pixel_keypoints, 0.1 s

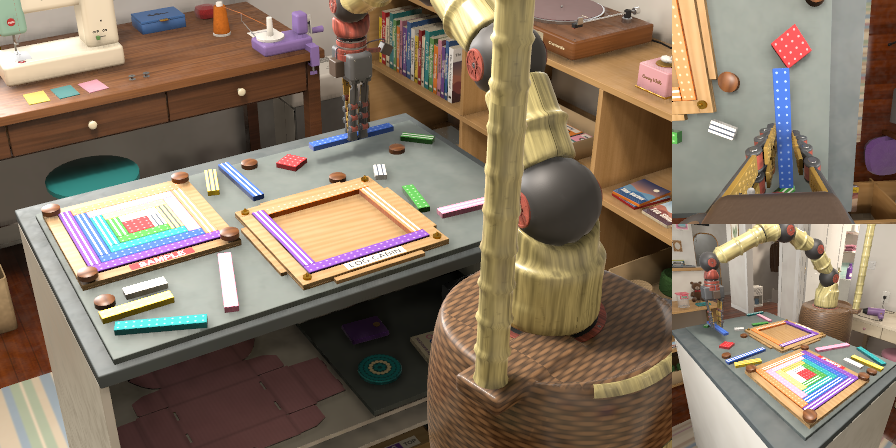R 38 -210 2060, 3 87 49, -46 -43 78, 24. Base. Camera 920, -3 -87 -50

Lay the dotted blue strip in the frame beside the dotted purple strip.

R514281477521366478513358476 B500500500
